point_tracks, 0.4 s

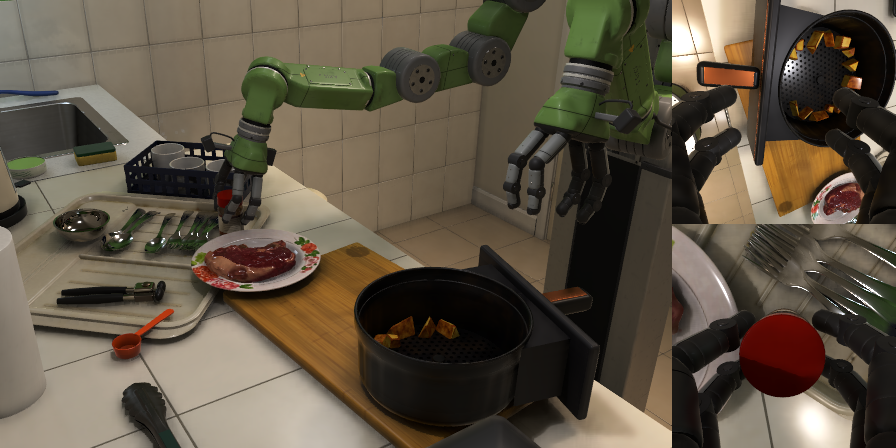R -198 -24 1327, -29 91 30, -41 -40 82, 41, tips 19 -28 146, 18 29 146, -18 27 147, -18 -26 146. L 276 -24 899, -22 96 18, -87 -11 -49, 70, tips 19 43 146, 18 -43 146, -18 -43 146, -18 43 147. Camera 622, -1 -90 -44
0: (247.0, 151.2, 1.291)
1: (235.7, 216.6, 1.302)
2: (226.4, 204.2, 1.352)
3: (0.019, -0.028, 0.146)
4: (0.018, 0.029, 0.146)
5: (-0.018, 0.027, 0.147)
6: (-0.018, -0.026, 0.146)
10: (575.5, 113.0, 0.878)
11: (523.2, 200.1, 0.877)
12: (573.2, 208.8, 0.921)
13: (0.019, 0.043, 0.146)
14: (0.018, -0.043, 0.146)
15: (-0.018, -0.043, 0.146)
16: (-0.018, 0.043, 0.147)

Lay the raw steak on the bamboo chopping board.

0: (245.9, 127.2, 1.268)
1: (238.3, 199.0, 1.258)
2: (221.4, 177.6, 1.349)
3: (0.018, -0.055, 0.147)
4: (0.018, 0.056, 0.147)
5: (-0.018, 0.054, 0.147)
6: (-0.018, -0.054, 0.147)
10: (575.5, 112.9, 0.878)
11: (523.1, 200.0, 0.877)
12: (573.2, 208.8, 0.921)
